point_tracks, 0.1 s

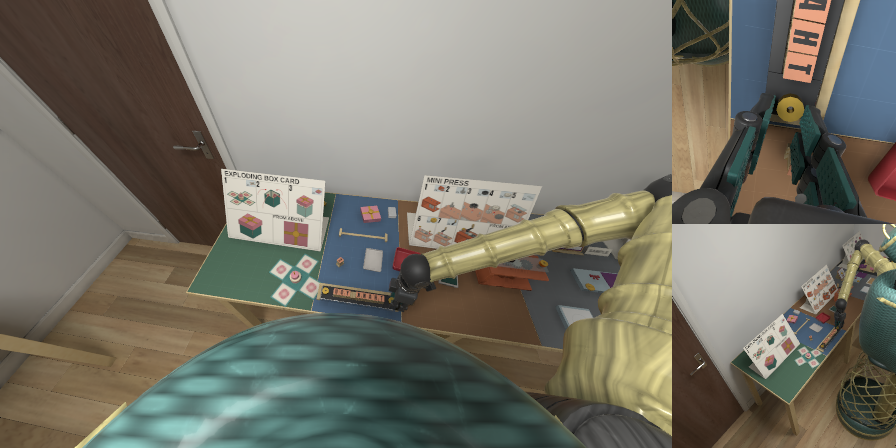R 214 267 774, -1 62 78, 27 -75 60, 28. Base. Camera 821, 0 -62 -78
0: (405.7, 286.3, 0.680)
1: (396.2, 307.0, 0.760)
2: (397.7, 293.7, 0.789)
base: (0.000, 0.000, 0.000)

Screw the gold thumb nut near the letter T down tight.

0: (405.2, 283.1, 0.687)
1: (399.1, 304.2, 0.766)
2: (394.2, 290.8, 0.795)
